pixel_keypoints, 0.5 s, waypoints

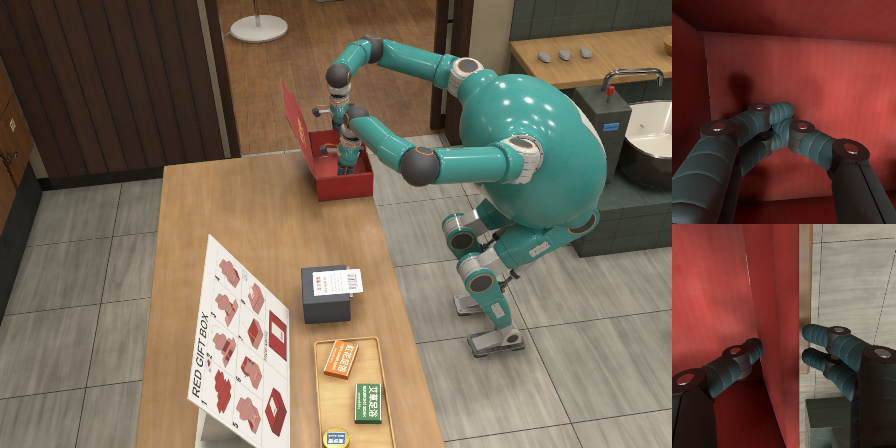R 16 -257 2110, 4 74 67, -13 -66 74, 32, tips 0 -26 145, 12 23 145, -12 23 146. L 13 -128 1990, -19 68 71, -10 -73 67, 0, tips 0 -1 141, 12 0 144, -12 3 142. Base. Camera 1218, -4 -76 -65

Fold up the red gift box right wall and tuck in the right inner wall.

R502325504504380505503371499t500511497i500494499m500495499 L511391503503433504504443501t500497499i500504498m500501501 B500500500
